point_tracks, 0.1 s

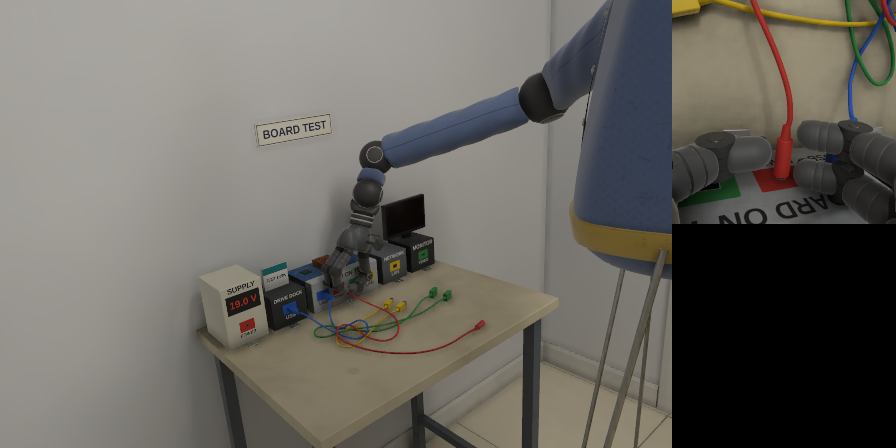R 22 177 1296, -23 97 0, -70 -16 -70, 16, tips 0 -20 158, 15 18 160, -15 18 159. Base. Camera 585, -10 -95 -29
0: (354.1, 246.1, 1.296)
1: (348.1, 291.7, 1.309)
2: (338.6, 290.7, 1.284)
3: (0.000, -0.020, 0.158)
4: (0.015, 0.018, 0.160)
5: (-0.015, 0.018, 0.159)
base: (0.000, 0.000, 0.000)

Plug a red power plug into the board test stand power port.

0: (354.1, 246.1, 1.294)
1: (348.8, 291.8, 1.308)
2: (337.8, 290.7, 1.279)
3: (0.000, -0.022, 0.158)
4: (0.015, 0.021, 0.160)
5: (-0.015, 0.023, 0.160)
